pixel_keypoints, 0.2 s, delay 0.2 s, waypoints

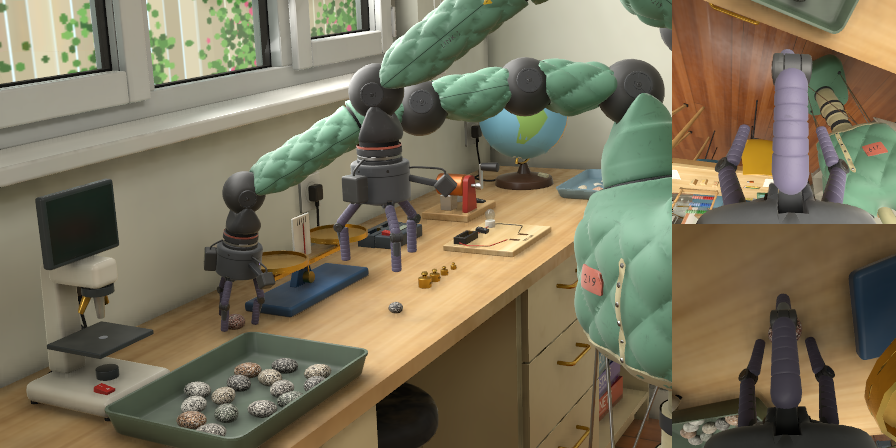R -188 174 1937, -10 94 32, 36 -27 89, 64. L 70 53 1504, 6 97 23, -24 -21 95, 102. Camera 1406, -6 -97 -23

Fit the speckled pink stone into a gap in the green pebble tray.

R404549500393645509404632491 L543432500536539500560570500
